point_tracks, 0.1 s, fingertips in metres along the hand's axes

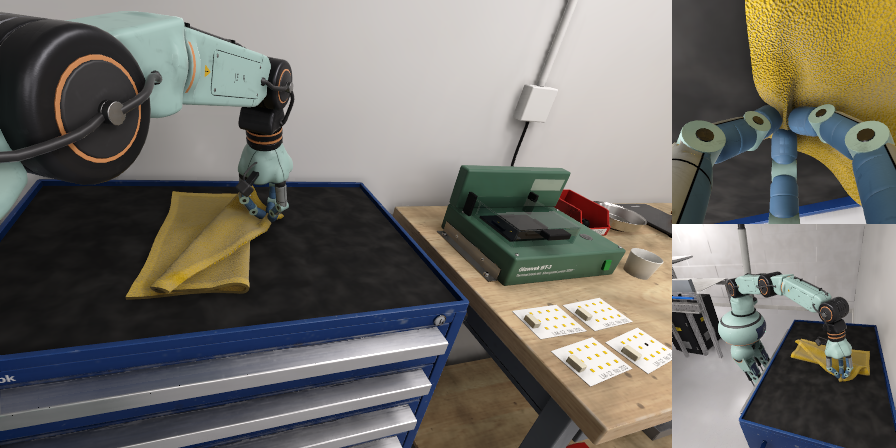R -131 -24 731, -8 75 65, -72 -49 48, 6, tips 0 -10 148, 9 7 147, -10 6 149. Camera 364, 15 -87 -48
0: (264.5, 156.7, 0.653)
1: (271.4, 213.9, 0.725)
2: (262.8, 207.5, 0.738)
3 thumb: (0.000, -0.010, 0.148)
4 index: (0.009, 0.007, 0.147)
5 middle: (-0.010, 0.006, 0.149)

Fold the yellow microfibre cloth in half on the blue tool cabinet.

0: (264.8, 158.9, 0.656)
1: (271.3, 215.5, 0.728)
2: (263.4, 209.6, 0.740)
3 thumb: (0.000, 0.009, 0.138)
4 index: (-0.009, -0.005, 0.136)
5 middle: (0.010, -0.006, 0.135)
